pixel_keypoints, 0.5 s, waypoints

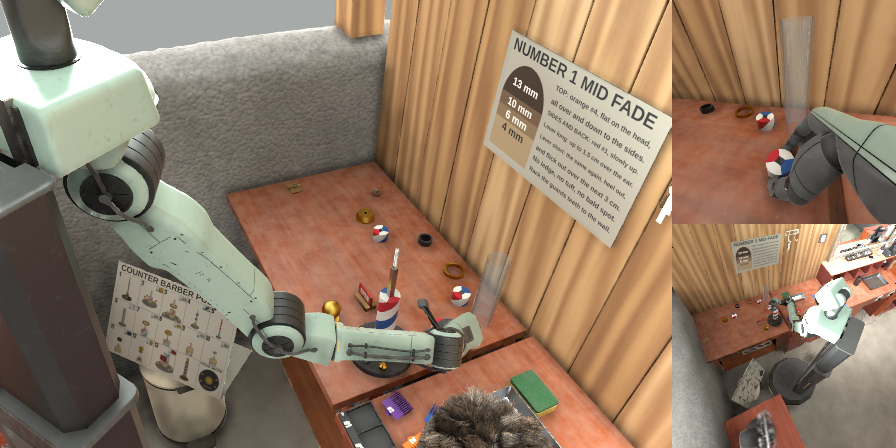R 263 259 1355, -27 23 93, 92 -22 32, 25, tips 20 25 148, 20 85 150, 8 52 86, -13 49 77. Base. Camera 1836, 5 -77 -64

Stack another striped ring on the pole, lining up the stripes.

R629647496600654498610649495t501509498i501491498m500500494r500501495 B500500500
